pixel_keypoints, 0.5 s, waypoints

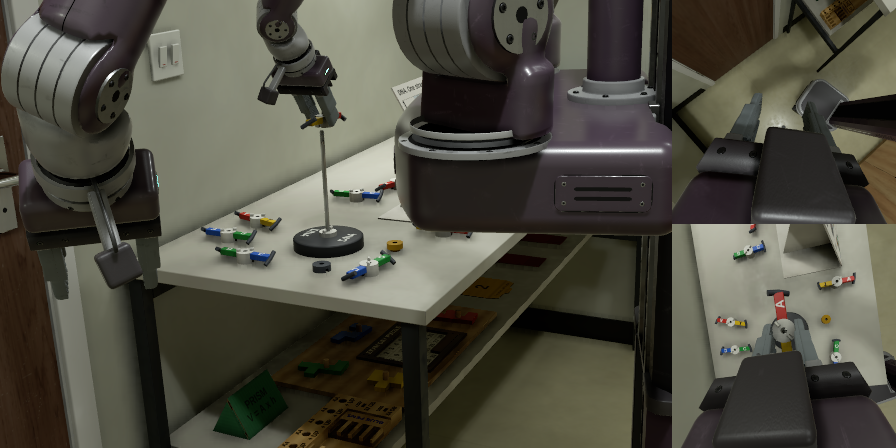R -24 -191 1666, 31 62 72, 88 10 -47, 30. L -188 39 771, -9 59 80, 97 -11 20, 60. Base. Camera 1350, -6 -95 -29

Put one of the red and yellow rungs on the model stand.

R459269505473342503493344506 L253432500
